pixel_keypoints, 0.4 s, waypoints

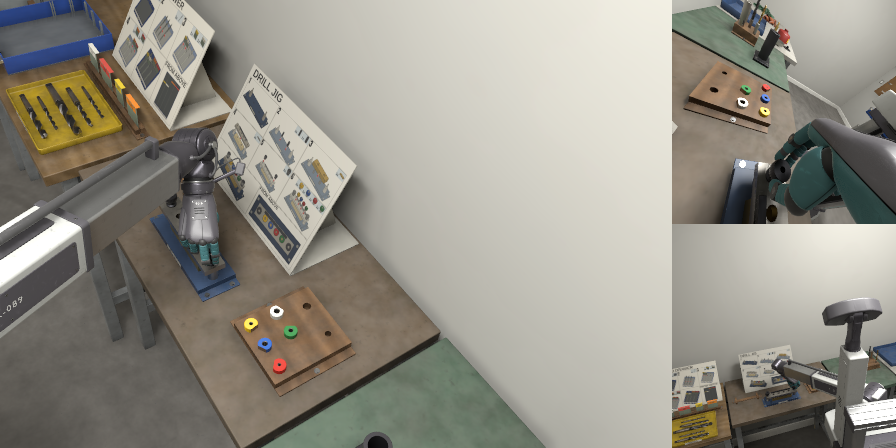R -261 62 1293, -7 68 73, 14 73 -67, 23, tips 14 29 122, 24 66 122, 6 66 122, -8 29 65, -17 31 57. Base. Camera 1093, 9 -68 -72

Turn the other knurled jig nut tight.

R371483499375535495375550503t502513496i498494499m499494498r500500499l501500501 B500500500
